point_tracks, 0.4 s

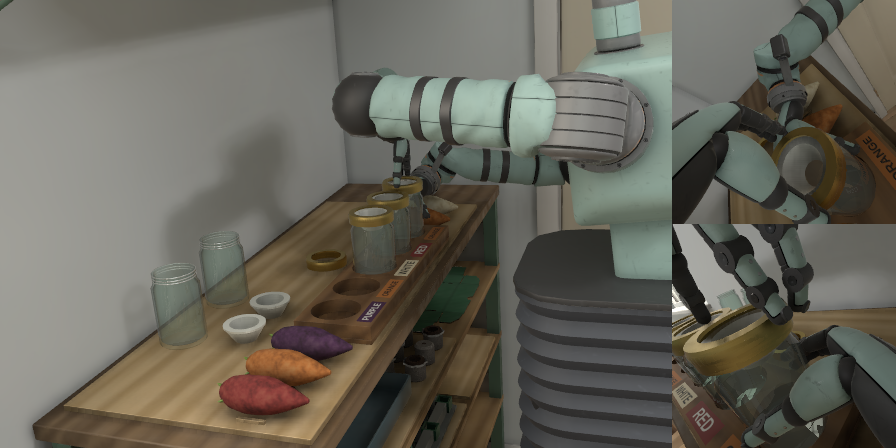R 134 -17 1576, 2 66 -75, -100 8 5, 73, tips 12 -4 105, 18 82 106, 3 81 105. L 125 -91 1548, 8 96 28, -25 29 -92, 81, tips 13 8 104, 18 -86 105, 3 -89 106. Base. Camera 539, -9 -95 -30
0: (398.3, 176.6, 1.666)
1: (426.6, 212.2, 1.573)
2: (379.5, 216.1, 1.578)
3: (0.012, -0.004, 0.105)
4: (0.018, 0.082, 0.106)
5: (0.003, 0.081, 0.105)
10: (396.5, 113.8, 1.513)
11: (395.2, 182.1, 1.501)
12: (404.4, 169.6, 1.594)
13: (0.013, 0.008, 0.104)
14: (0.018, -0.086, 0.105)
15: (0.003, -0.089, 0.106)
base: (0.000, 0.000, 0.000)

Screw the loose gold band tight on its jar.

0: (398.5, 176.5, 1.666)
1: (422.8, 212.6, 1.574)
2: (383.6, 215.8, 1.578)
3: (0.013, 0.012, 0.107)
4: (0.018, 0.073, 0.108)
5: (0.003, 0.072, 0.105)
10: (396.4, 114.5, 1.513)
11: (417.3, 180.1, 1.507)
12: (384.6, 172.4, 1.588)
13: (0.013, 0.009, 0.103)
14: (0.018, -0.088, 0.105)
